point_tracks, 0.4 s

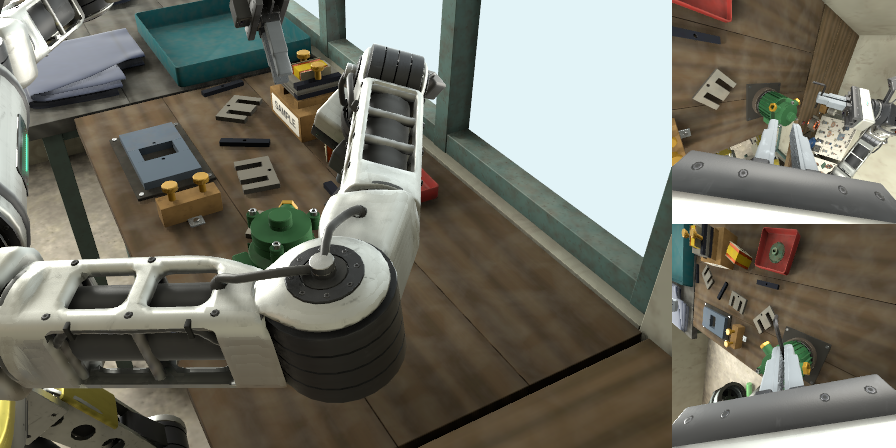R 17 -57 846, -16 37 92, 79 60 -10, 4. L -75 -211 959, 26 96 -11, 22 -17 -96, 18. Base. Camera 679, -3 -80 -60
0: (369.3, 127.6, 0.736)
1: (341.0, 170.2, 0.847)
2: (356.5, 181.9, 0.845)
10: (258.8, -10.3, 0.972)
11: (282.6, 64.5, 0.940)
12: (278.6, 75.1, 0.977)
base: (0.000, 0.000, 0.000)

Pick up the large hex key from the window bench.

0: (349.4, 109.6, 0.750)
1: (331.4, 180.2, 0.846)
2: (347.6, 179.3, 0.849)
10: (256.6, -13.9, 0.982)
11: (279.8, 60.2, 0.951)
12: (275.9, 70.8, 0.988)
